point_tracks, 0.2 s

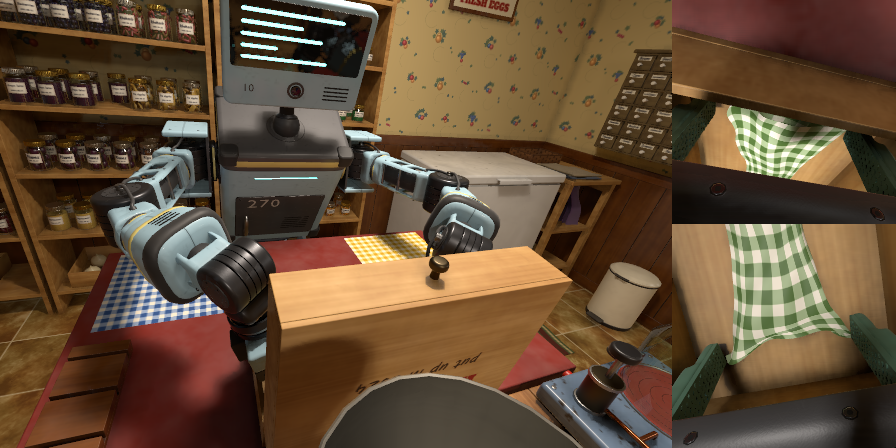R -82 233 507, 18 82 54, 33 46 -82, 103. L 117 219 582, -40 86 32, 34 46 -82, 105. Base. Camera 468, 11 -89 -45
0: (259.0, 320.8, 0.442)
1: (275.5, 341.3, 0.557)
2: (291.4, 407.6, 0.456)
10: (432.9, 292.0, 0.544)
11: (418.7, 374.0, 0.530)
12: (383.7, 320.1, 0.633)
base: (0.000, 0.000, 0.000)

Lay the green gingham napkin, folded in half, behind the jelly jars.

0: (258.9, 315.4, 0.438)
1: (275.6, 337.2, 0.553)
2: (291.7, 403.2, 0.452)
10: (434.2, 287.7, 0.540)
11: (420.1, 370.3, 0.526)
12: (384.6, 316.8, 0.629)
